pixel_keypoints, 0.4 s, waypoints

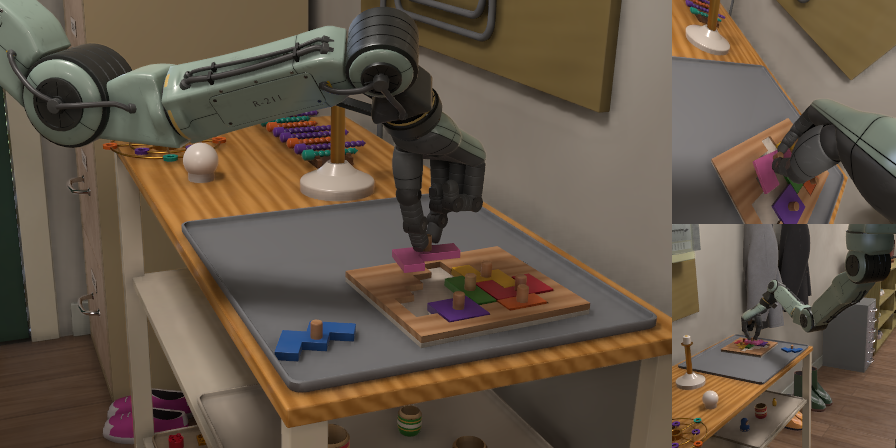R 109 9 1143, -1 94 35, 64 -26 72, 2, tips 20 40 149, 22 69 150, 8 53 87, -13 48 77. Camera 478, 1 -94 -34

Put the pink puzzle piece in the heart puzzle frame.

R601383459594540461599532460t500502500i500499500m500499501r500500500
